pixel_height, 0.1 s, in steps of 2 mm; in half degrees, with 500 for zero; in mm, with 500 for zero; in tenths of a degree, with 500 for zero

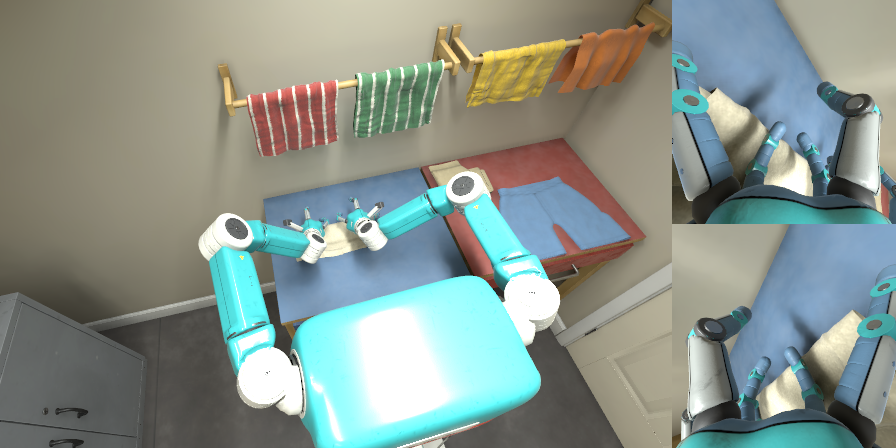R 2 1023 725, -31 55 77, -9 79 -60, 49, tips 0 -52 124, 98 0 107, 0 10 123, -32 0 123. L -130 1025 694, -9 58 81, -24 -80 55, 46, tips 0 53 124, 97 0 107, 0 -6 121, -31 0 123. Base. Camera 1868, -4 83 56, 100 5 0

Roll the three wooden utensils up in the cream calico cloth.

R348211421501500500506t500501500i500500500m500506501r500500500 L311220420501500500506t500500500i500500500m500493503r500500500
